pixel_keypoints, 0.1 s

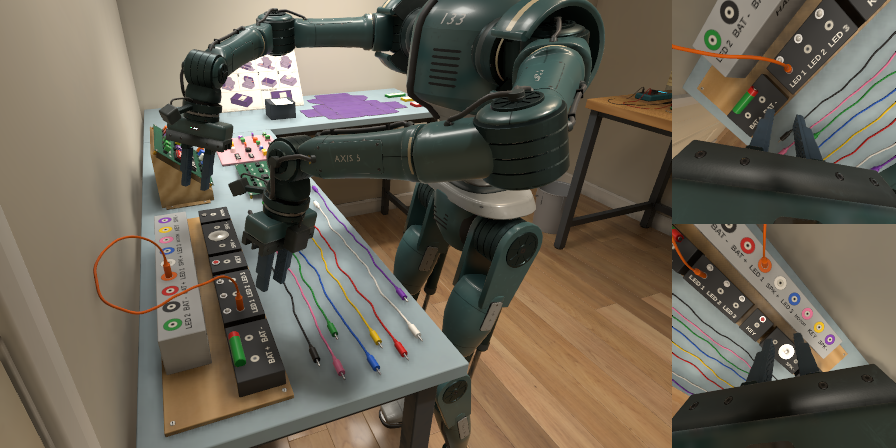R -272 -82 849, -19 92 34, -97 -23 7, 28. L -105 89 709, -22 87 44, 61 -23 76, 28. Base. Camera 1365, 0 -88 -48

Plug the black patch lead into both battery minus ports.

R375353544384438570362432563 L448482510457582488434594493 B500500500
